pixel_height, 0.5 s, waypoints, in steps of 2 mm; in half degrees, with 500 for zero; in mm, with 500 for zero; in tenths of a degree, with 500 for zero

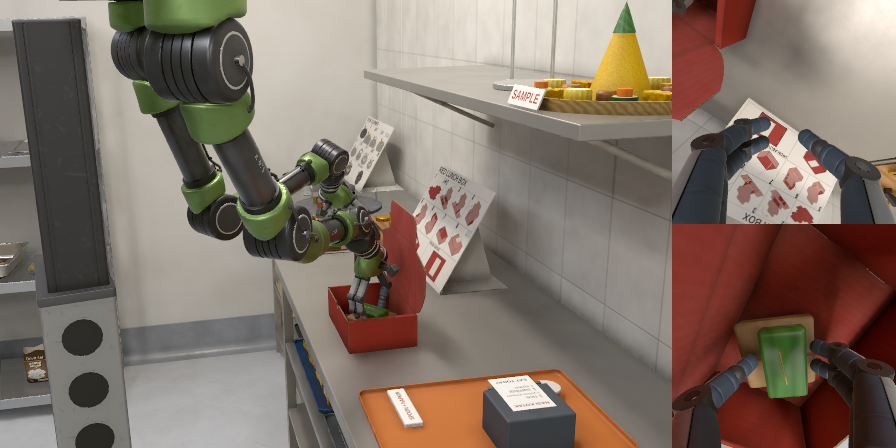R 66 666 1649, -1 100 0, -68 0 -74, 56, tips 0 -37 145, 12 36 146, -12 36 147. L 50 540 1887, 53 84 10, -60 29 74, 30, tips 0 24 145, 12 -23 147, -12 -23 146. Base. Camera 1571, -1 27 96, 100 3 0

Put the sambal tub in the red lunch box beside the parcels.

R370288477500500500501t500500500i500500500m500500500 L359229515500500500499t500500500i500501499m500500500 B500500500
